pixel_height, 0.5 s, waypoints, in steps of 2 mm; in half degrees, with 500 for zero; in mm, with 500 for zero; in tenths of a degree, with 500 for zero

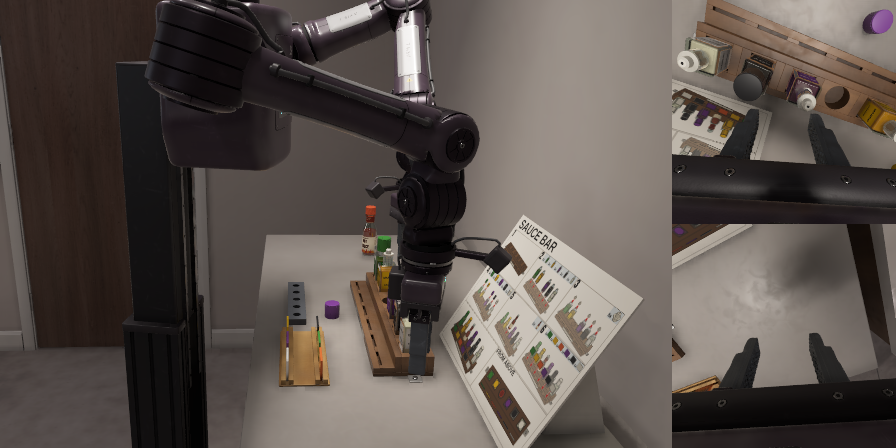R 120 375 704, 0 100 0, -25 0 -97, 50. L 157 385 1123, 0 100 0, -34 0 94, 50. Base. Camera 1432, 1 27 96, 100 -3 0

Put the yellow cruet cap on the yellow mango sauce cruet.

R420352528500500500500 L414250510499424501501 B500500500
